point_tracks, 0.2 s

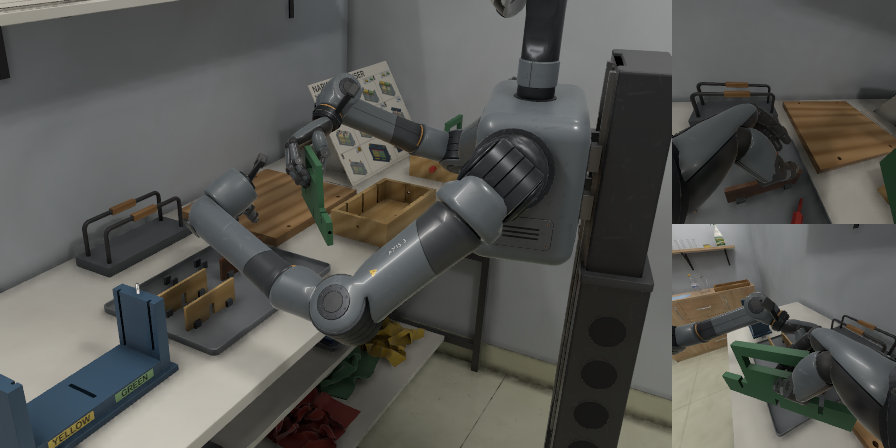R -49 -95 1431, 18 94 -27, -96 10 -27, 6, tips 17 34 123, 24 57 125, 6 57 125, -13 55 121. L -192 -18 1476, 38 39 84, 85 22 -49, 28, tips 17 -24 124, 26 -69 125, 6 -69 125, -15 -70 121. Base. Camera 708, 1 -91 -41
0: (300.9, 122.4, 1.464)
1: (317.0, 175.4, 1.435)
2: (304.6, 176.5, 1.428)
3: (0.017, 0.034, 0.123)
4: (0.024, 0.057, 0.125)
5: (0.006, 0.057, 0.125)
6: (-0.013, 0.055, 0.121)
10: (212.7, 190.0, 1.375)
11: (252.0, 217.0, 1.464)
12: (234.0, 212.1, 1.488)
13: (0.017, -0.024, 0.124)
14: (0.026, -0.069, 0.125)
15: (0.006, -0.069, 0.125)
16: (-0.015, -0.070, 0.121)
base: (0.000, 0.000, 0.000)

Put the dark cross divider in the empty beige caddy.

0: (300.9, 122.2, 1.464)
1: (315.6, 175.3, 1.434)
2: (306.1, 176.2, 1.428)
3: (0.019, 0.062, 0.111)
4: (0.022, 0.039, 0.117)
5: (0.006, 0.049, 0.121)
6: (-0.013, 0.051, 0.119)
10: (213.9, 195.6, 1.379)
11: (253.0, 222.1, 1.468)
12: (235.1, 217.2, 1.491)
14: (0.026, -0.068, 0.125)
15: (0.006, -0.068, 0.125)
